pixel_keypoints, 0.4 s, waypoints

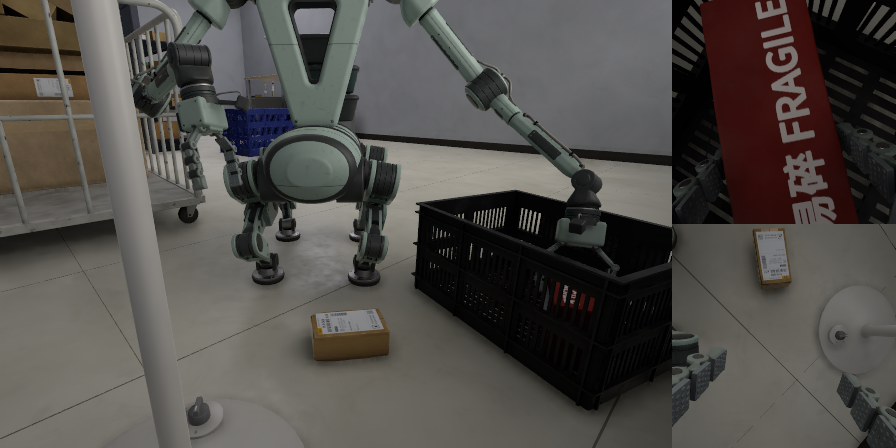R -221 -69 709, 20 97 10, -23 15 -96, 116. L 507 153 800, -14 99 0, -90 -13 42, 108. Camera 487, -1 -95 -31

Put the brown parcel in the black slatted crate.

R370351500 L739443444693521458766539437
